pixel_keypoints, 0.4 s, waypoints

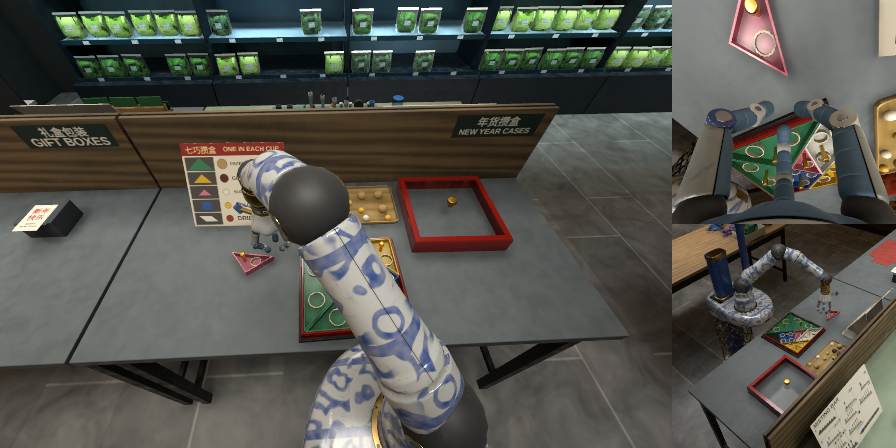R -176 59 802, 1 66 75, 80 -46 39, 27, tips 0 -22 147, 19 11 146, -19 11 146. Base. Camera 750, 0 -65 -76

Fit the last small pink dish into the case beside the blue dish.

R392487522397538512411518528t500500500i500500500m500500500 B500500500
